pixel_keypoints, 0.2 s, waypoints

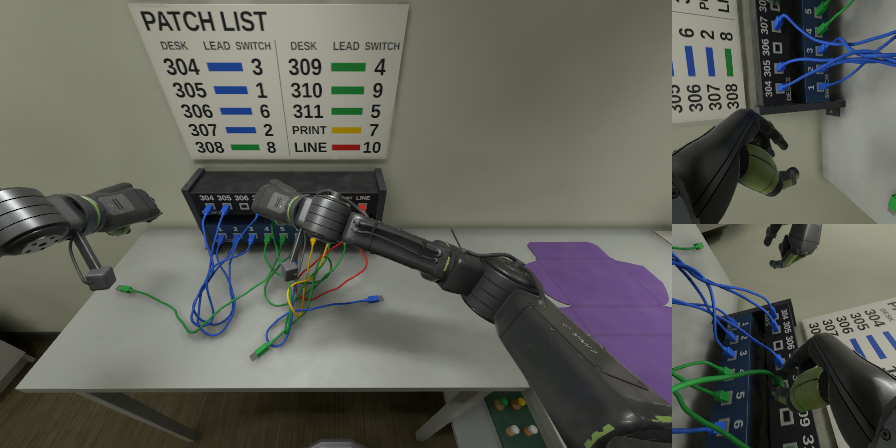R -140 -25 579, -13 7 99, -90 -43 -9, 2, tips 14 34 125, 16 57 125, 6 44 63, -10 43 56, -22 42 51. L -410 0 517, -55 24 80, -62 52 -58, 16, tips 15 -25 124, 15 -69 125, 6 -43 74, -10 -40 66, -22 -39 59. Base. Head 0 42. Camera 1350, 0 -75 -67

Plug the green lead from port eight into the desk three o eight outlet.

R432469507442483505437479506t504519494i502484494m500500500r500500500l501499501 L296474500295505504309493497t500500500i500500500m500500500r500500500l500500500 B500500500
